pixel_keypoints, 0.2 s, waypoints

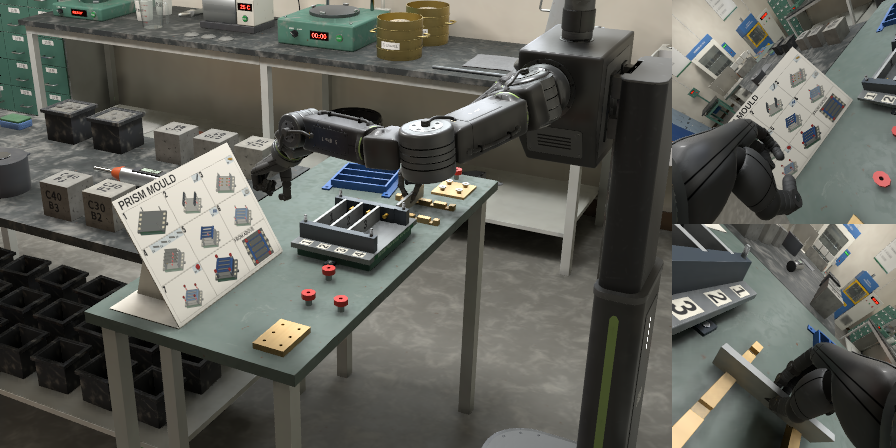R 199 -76 2538, 1 91 41, -88 -19 44, 3, tips 13 30 105, 20 45 106, 5 46 105, -8 34 51, -17 33 46. L -123 -51 1909, 1 91 41, 72 28 -63, 11, tips 14 -23 91, 14 -56 92, 6 -37 62, -8 -34 56, -18 -33 50. Base. Camera 1815, -1 -91 -41

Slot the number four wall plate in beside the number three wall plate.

R572377489574440490568439489t502520492i497489495m499492496r499500499l500499499 L437378500445465499433458501t500500500i500500500m500500500r500500500l500500500 B500500500
